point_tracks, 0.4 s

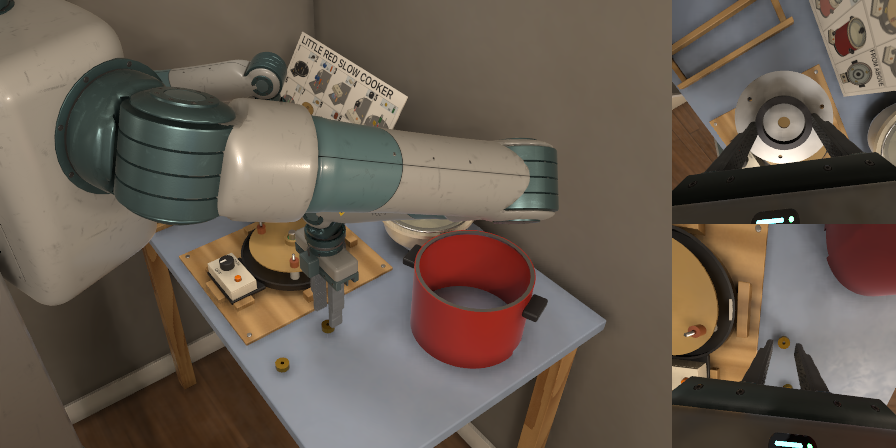R -15 163 1228, 2 77 64, 57 52 -64, 40. L -126 -77 1390, 1 76 64, 96 -19 21, 98. Base. Camera 961, -2 -77 -64
0: (325.3, 263.3, 1.151)
1: (317.9, 300.9, 1.247)
2: (336.1, 320.1, 1.209)
10: (270.6, 138.2, 1.312)
11: (302.2, 181.5, 1.402)
12: (247.3, 191.6, 1.377)
base: (0.000, 0.000, 0.000)

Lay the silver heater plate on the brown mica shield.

0: (325.4, 263.4, 1.151)
1: (318.1, 301.0, 1.247)
2: (336.2, 320.2, 1.209)
10: (285.8, 164.3, 1.260)
11: (315.2, 208.1, 1.348)
12: (263.2, 218.1, 1.325)
